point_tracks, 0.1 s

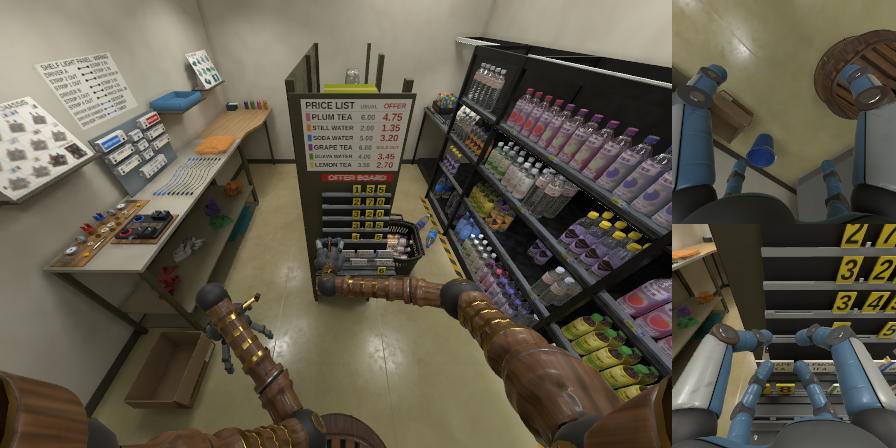R -26 105 1056, 0 -40 92, 70 65 28, 52, tips 0 -36 179, 35 0 179, 0 36 179, -36 0 179. L -356 416 835, 0 73 68, 100 0 0, 195, tips 0 110 179, 110 0 179, 0 -110 179, -110 0 179. Base. Head 0 43. Camera 973, 0 -73 -68
0: (328.9, 259.1, 0.946)
1: (324.1, 240.4, 1.046)
2: (335.0, 250.0, 1.067)
3: (0.000, -0.036, 0.179)
4: (0.035, 0.000, 0.179)
5: (0.000, 0.036, 0.179)
6: (-0.036, 0.000, 0.179)
10: (229.3, 320.7, 0.753)
11: (268.5, 334.7, 0.835)
12: (210.7, 334.7, 0.835)
13: (0.000, 0.110, 0.179)
14: (0.110, 0.000, 0.179)
15: (0.000, -0.110, 0.179)
16: (-0.110, 0.000, 0.179)
base: (0.000, 0.000, 0.000)
head: (-0.001, 0.749)

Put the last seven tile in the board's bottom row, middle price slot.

0: (322.0, 266.5, 0.952)
1: (317.8, 247.5, 1.053)
2: (328.8, 257.0, 1.073)
4: (0.036, 0.000, 0.179)
5: (-0.001, 0.037, 0.179)
10: (229.2, 320.8, 0.753)
11: (268.5, 334.7, 0.835)
12: (210.7, 334.7, 0.835)
head: (-0.002, 0.750)
